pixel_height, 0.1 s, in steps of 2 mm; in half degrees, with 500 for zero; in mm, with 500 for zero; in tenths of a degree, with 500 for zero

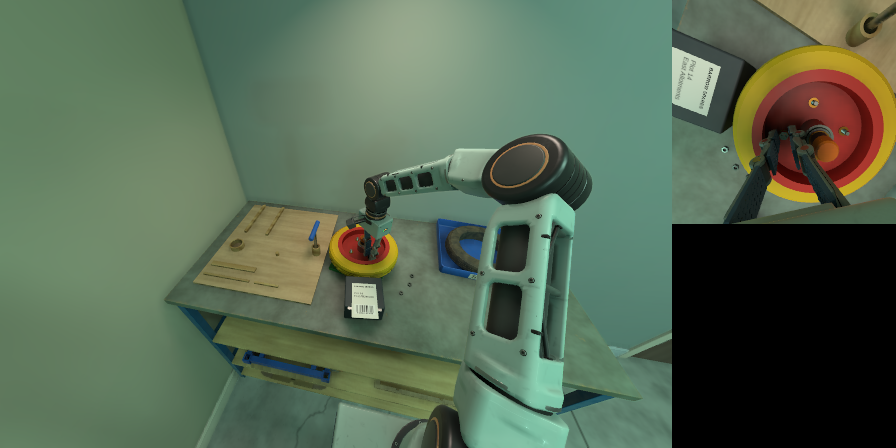R 121 606 538, 0 100 1, -56 -1 83, 18. Base. Camera 1593, 0 65 76, 100 0 0

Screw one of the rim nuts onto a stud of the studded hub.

R369253494500443500500 B500500500
